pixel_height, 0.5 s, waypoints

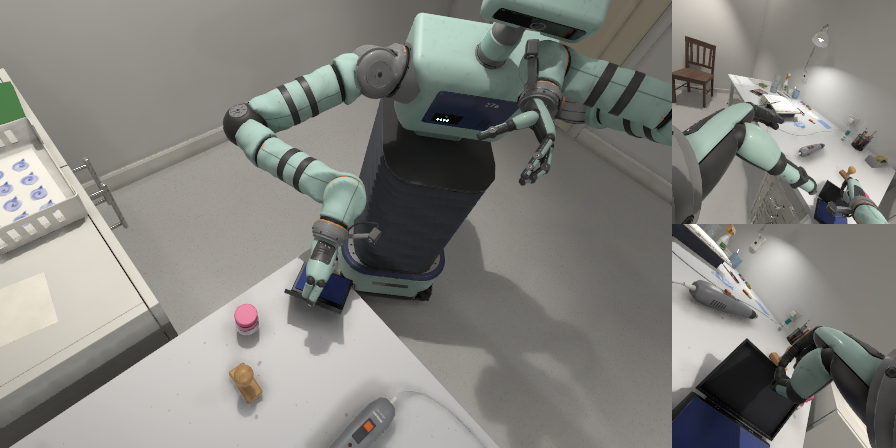R 39 650 285, -16 88 -44, -31 -47 -83, 0, tips 14 30 91, 16 41 91, 6 37 54. L 322 403 445, -78 42 -46, -50 3 87, 81, tips 13 10 103, 18 -89 104, 3 -89 105. Camera 719, 11 81 58, 99 -13 0

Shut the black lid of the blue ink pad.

R316287078459501516501t501505498i500498499m500500501 L503154316500500500500
